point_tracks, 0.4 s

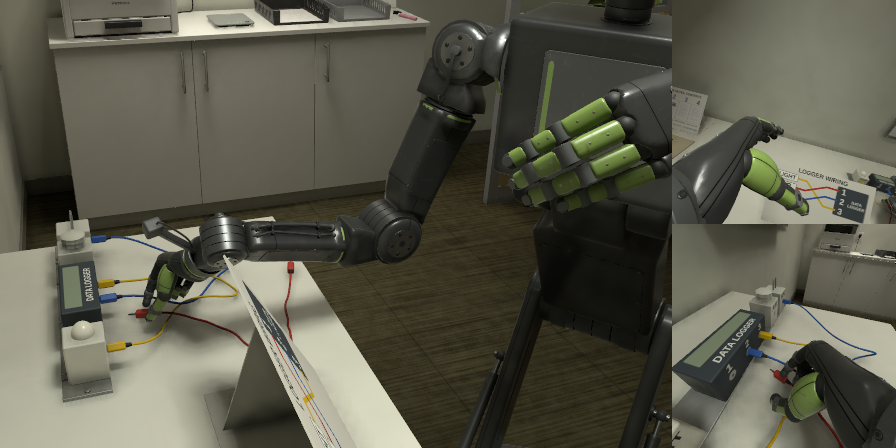R -312 139 1238, -50 83 23, -32 -43 85, 16, tips 15 25 124, 16 68 124, 6 43 73, -10 40 65, -21 39 59. L 182 -58 629, -67 39 63, 62 -18 76, 96, tips 15 12 123, 21 -106 124, 4 -106 125, -13 -107 122, -28 -104 102. Base. Camera 719, 2 -89 -45
0: (180.9, 247.0, 1.210)
1: (149.8, 311.8, 1.223)
2: (147.5, 300.6, 1.254)
3: (0.015, 0.025, 0.124)
4: (0.016, 0.068, 0.124)
5: (0.006, 0.043, 0.073)
6: (-0.010, 0.040, 0.065)
7: (-0.021, 0.039, 0.059)
10: (684.8, 83.3, 0.553)
11: (573.7, 147.9, 0.674)
12: (519.3, 163.5, 0.585)
13: (0.015, 0.012, 0.123)
14: (0.021, -0.106, 0.124)
15: (0.004, -0.106, 0.125)
16: (-0.013, -0.107, 0.122)
17: (-0.028, -0.104, 0.102)
base: (0.000, 0.000, 0.000)

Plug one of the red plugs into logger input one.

0: (177.5, 246.9, 1.211)
1: (144.2, 308.1, 1.234)
2: (148.0, 294.7, 1.272)
3: (0.015, 0.022, 0.125)
4: (0.014, 0.074, 0.125)
5: (0.006, 0.044, 0.074)
6: (-0.010, 0.040, 0.066)
7: (-0.021, 0.039, 0.060)
10: (684.6, 83.2, 0.553)
11: (573.5, 147.8, 0.674)
12: (519.1, 163.3, 0.585)
